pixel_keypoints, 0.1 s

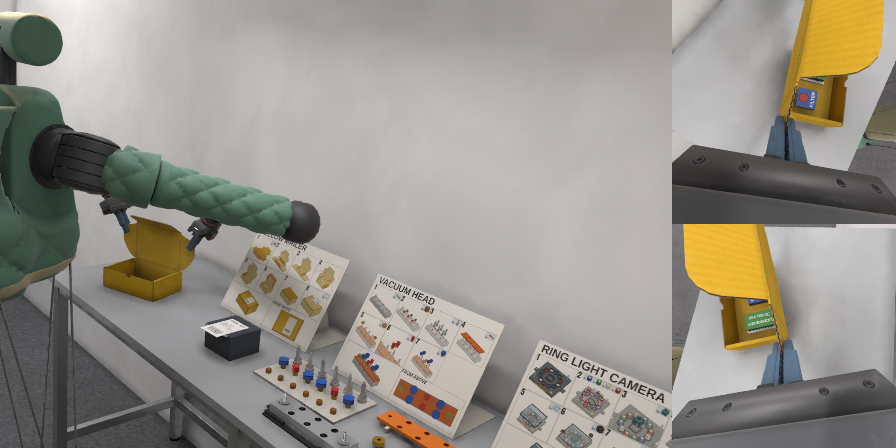R -494 77 2265, -57 70 43, 44 -19 88, 2. L -748 19 2379, 40 92 0, -43 19 -88, 2. Base. Camera 1704, 11 -96 -25

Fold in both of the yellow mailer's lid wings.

R373496500354533502357532498 L279461500291507502293506498 B500500500
